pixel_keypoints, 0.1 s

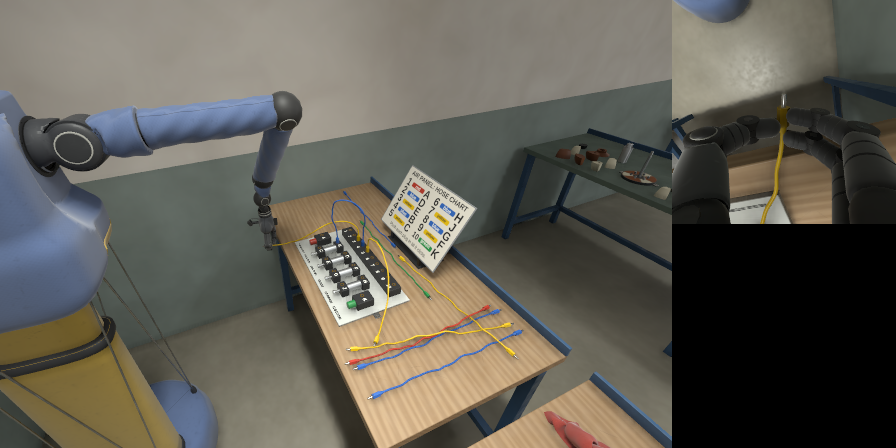R -316 105 1622, 3 82 56, -7 -56 82, 4, tips 0 -16 159, 15 12 161, -15 10 160. Base. Camera 1847, -2 -82 -57

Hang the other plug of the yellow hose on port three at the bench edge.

R431500500434532503435529496t500507496i500494496m500496497 B500500500
